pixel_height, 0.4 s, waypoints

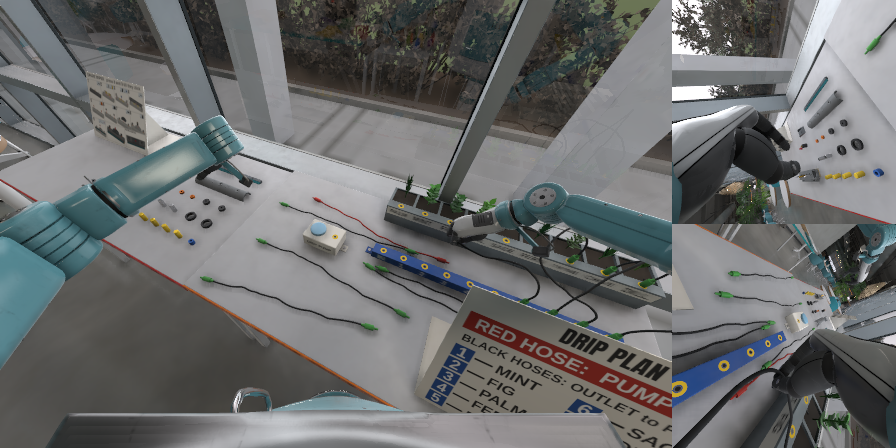R 326 533 385, 3 97 24, -99 0 13, 0, tips 14 41 124, 17 50 125, 6 45 63. L -343 389 505, -70 71 0, 0 0 -100, 11, tips 15 -28 124, 15 -65 125, 6 -44 74. Base. Head 0 50. Camera 656, 0 77 64, 100 0 0

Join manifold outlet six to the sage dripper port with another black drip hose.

R461239158492476500500t502511496i502489496m500500500 L203170268500500500499t500501500i500500500m500500500 B500500500
